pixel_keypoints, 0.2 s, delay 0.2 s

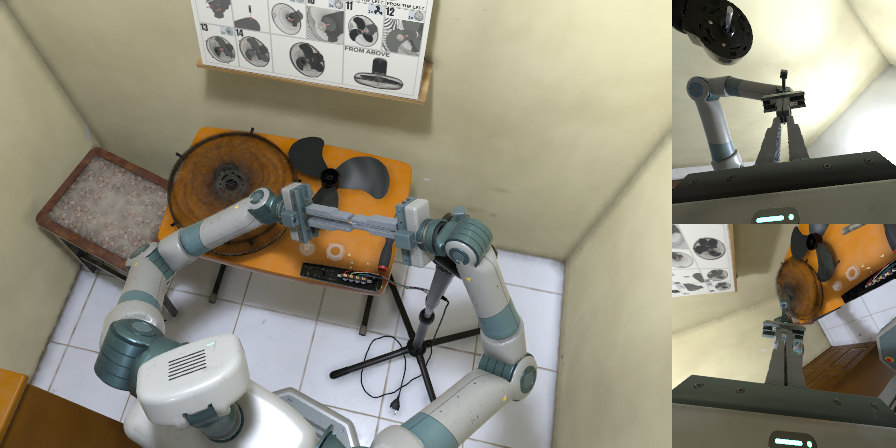R 50 -4 1287, -75 -15 65, 16 91 39, 1. L 24 -4 1299, 74 15 -65, -16 -91 -39, 12. Base. Camera 2259, -3 -44 -90

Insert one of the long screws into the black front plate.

R569509500522487499523505501 L470484500509487501511504499 B500500500
